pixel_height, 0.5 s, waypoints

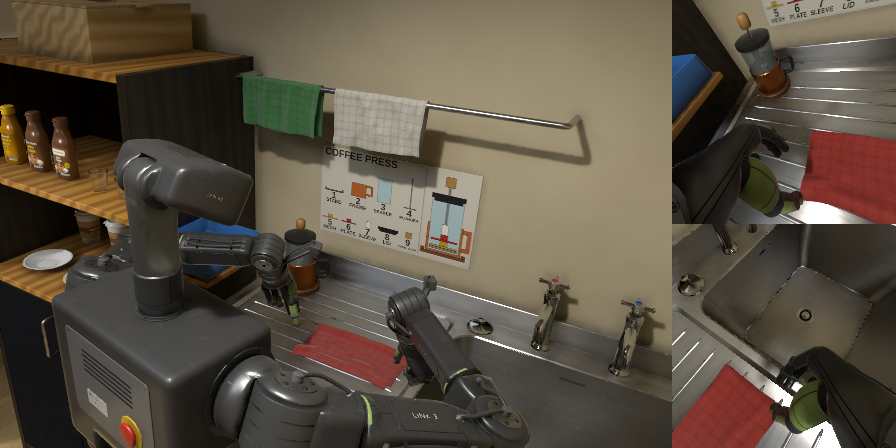R 182 765 1013, -35 77 53, 81 54 -24, 25, tips 15 27 124, 23 66 125, 6 66 125, -10 40 66, -21 39 59. L -66 746 1169, 29 95 -14, 17 -19 -97, 56, tips 15 -11 125, 24 -82 125, 6 -82 125, -10 -40 66, -21 -39 59. Base. Camera 832, 2 40 92, 100 -4 0

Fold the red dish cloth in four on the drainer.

R405365067t500500500i501501501m500500500r500500500l500500500 L301312094514533516499t500500500i500500500m500500500r500500500l501500500 B500500500
